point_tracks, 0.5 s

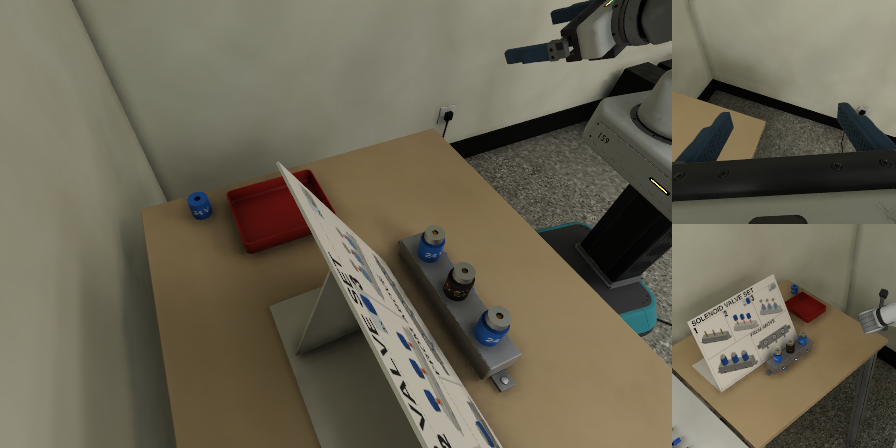R 316 -295 604, -49 -23 84, 73 -64 25, 110. Base. Camera 514, 1 -65 -76
0: (622.2, 18.2, 0.503)
1: (511.2, 56.6, 0.588)
2: (560.9, 13.5, 0.620)
base: (0.000, 0.000, 0.000)

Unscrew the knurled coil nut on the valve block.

0: (622.1, 18.3, 0.503)
1: (511.1, 56.7, 0.588)
2: (560.8, 13.6, 0.620)
base: (0.021, 0.001, 0.010)
